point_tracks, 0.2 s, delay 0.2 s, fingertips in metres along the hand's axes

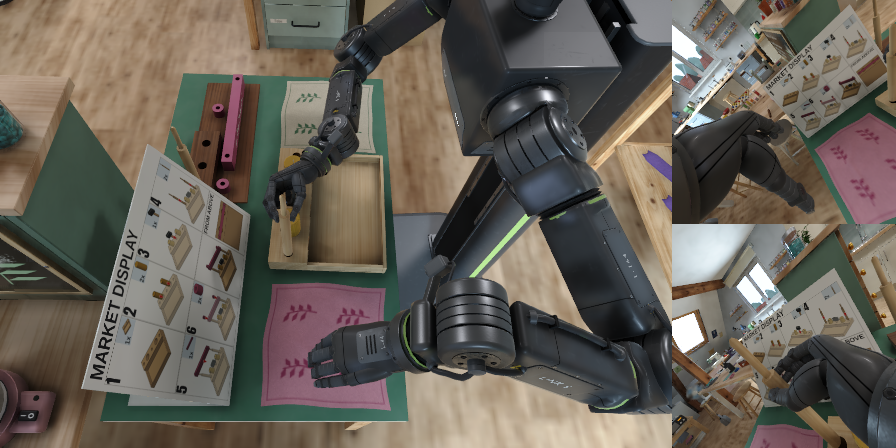R -97 -17 771, -4 95 -31, -100 -5 -2, 14, tips 12 23 104, 20 50 105, 4 50 105, -8 36 47, -18 35 43. L 24 169 545, -4 47 88, 100 -4 6, 81, tips 13 10 103, 18 -89 104, 3 -90 105, -11 -90 102, -24 -88 86. Base. Camera 1644, 4 -47 -88
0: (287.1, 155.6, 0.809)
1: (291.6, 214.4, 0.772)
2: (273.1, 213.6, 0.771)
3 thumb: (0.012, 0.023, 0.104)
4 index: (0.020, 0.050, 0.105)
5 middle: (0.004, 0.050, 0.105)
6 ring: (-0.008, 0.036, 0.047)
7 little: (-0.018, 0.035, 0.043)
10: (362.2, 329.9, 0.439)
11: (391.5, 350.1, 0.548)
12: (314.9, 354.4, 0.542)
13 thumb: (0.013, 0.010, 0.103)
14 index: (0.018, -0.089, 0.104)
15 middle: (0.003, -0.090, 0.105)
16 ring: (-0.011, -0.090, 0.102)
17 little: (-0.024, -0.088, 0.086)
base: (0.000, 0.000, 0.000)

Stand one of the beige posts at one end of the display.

0: (286.1, 159.5, 0.826)
1: (287.0, 216.9, 0.788)
2: (276.2, 216.5, 0.788)
3 thumb: (0.014, 0.045, 0.097)
4 index: (0.018, 0.039, 0.101)
5 middle: (0.004, 0.039, 0.100)
6 ring: (-0.008, 0.035, 0.047)
7 little: (-0.018, 0.034, 0.043)
10: (362.4, 330.2, 0.439)
11: (391.6, 350.3, 0.548)
12: (315.0, 354.6, 0.542)
